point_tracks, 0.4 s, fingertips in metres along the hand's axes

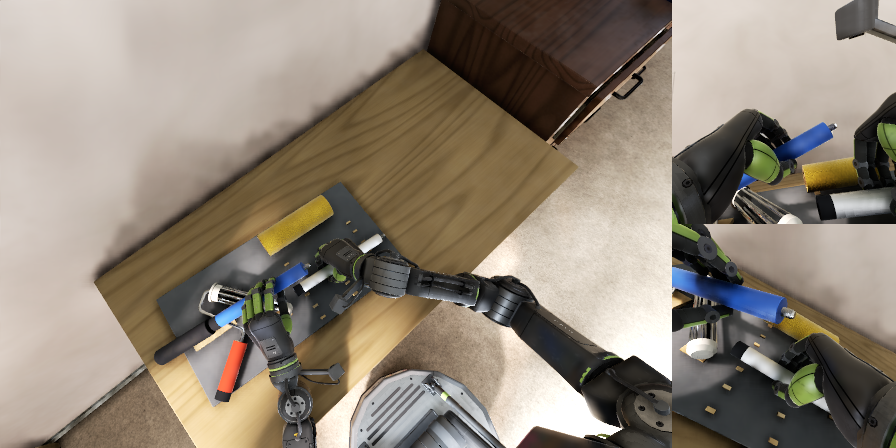R -19 112 839, -21 44 87, -62 -75 23, 19, tips 16 31 124, 21 66 125, 5 65 125, -12 63 121, -28 63 109. L -129 134 750, -9 -74 67, 43 58 70, 23, tips 16 -27 124, 22 -66 126, 4 -65 125, -12 -64 122, -27 -63 109. Base. Camera 1668, 0 -38 -92
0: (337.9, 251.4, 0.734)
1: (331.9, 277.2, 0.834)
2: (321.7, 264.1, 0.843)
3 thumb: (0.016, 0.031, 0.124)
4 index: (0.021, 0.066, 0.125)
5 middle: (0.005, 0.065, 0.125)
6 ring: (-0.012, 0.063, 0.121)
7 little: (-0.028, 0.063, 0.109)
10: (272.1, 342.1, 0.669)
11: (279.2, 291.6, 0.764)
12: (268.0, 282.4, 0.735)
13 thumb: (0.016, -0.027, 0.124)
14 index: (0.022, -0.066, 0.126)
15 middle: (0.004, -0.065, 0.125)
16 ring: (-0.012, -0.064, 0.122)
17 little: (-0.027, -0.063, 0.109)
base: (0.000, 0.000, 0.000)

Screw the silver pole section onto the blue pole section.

0: (347.5, 241.6, 0.662)
1: (338.8, 259.9, 0.772)
2: (331.9, 251.0, 0.775)
3 thumb: (0.016, 0.046, 0.119)
4 index: (0.021, 0.055, 0.123)
5 middle: (0.004, 0.061, 0.124)
6 ring: (-0.012, 0.061, 0.121)
7 little: (-0.027, 0.062, 0.109)
10: (270.7, 341.6, 0.666)
11: (275.9, 289.1, 0.755)
12: (268.3, 283.2, 0.736)
13 thumb: (0.019, -0.063, 0.108)
14 index: (0.020, -0.044, 0.118)
15 middle: (0.005, -0.056, 0.121)
16 ring: (-0.012, -0.058, 0.120)
17 little: (-0.026, -0.061, 0.109)
